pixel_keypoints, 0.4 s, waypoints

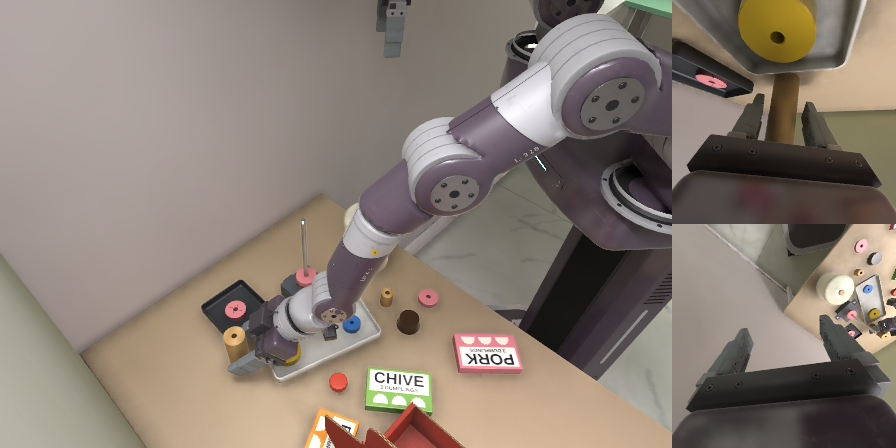R 95 -342 857, -1 70 72, 7 72 -69, 94. L -164 219 807, -72 50 49, 2 71 -70, 54. Base. Camera 783, 1 -70 -72

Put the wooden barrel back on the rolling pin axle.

R557126500 L445647499 B500500500
